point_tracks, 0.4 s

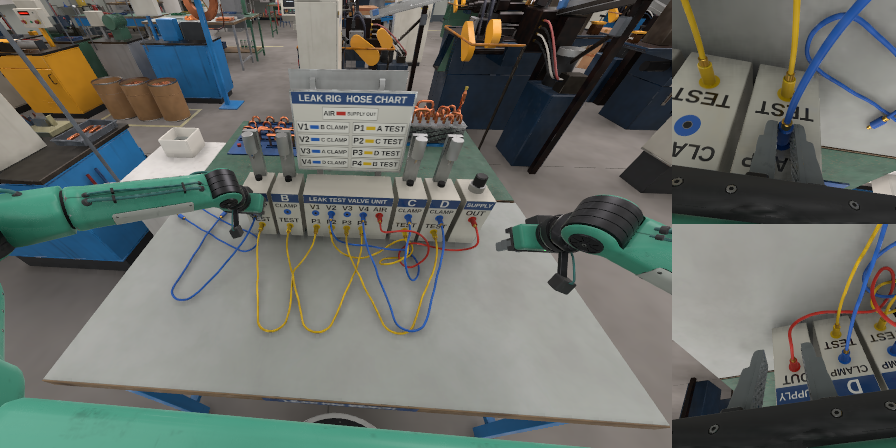R 410 54 578, 3 25 97, -100 -4 4, 34. L -251 -34 770, 4 22 97, -100 -5 6, 15. Base. Camera 1463, 0 -70 -71
0: (551.8, 235.9, 0.462)
1: (521.8, 246.6, 0.577)
2: (498.2, 245.5, 0.580)
10: (238.4, 200.0, 0.653)
11: (249.2, 211.8, 0.771)
12: (260.2, 212.4, 0.769)
base: (0.000, 0.000, 0.000)

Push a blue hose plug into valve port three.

0: (551.9, 236.0, 0.462)
1: (521.8, 246.7, 0.577)
2: (498.2, 245.5, 0.579)
10: (238.1, 199.6, 0.652)
11: (246.6, 211.4, 0.770)
12: (262.5, 212.2, 0.767)
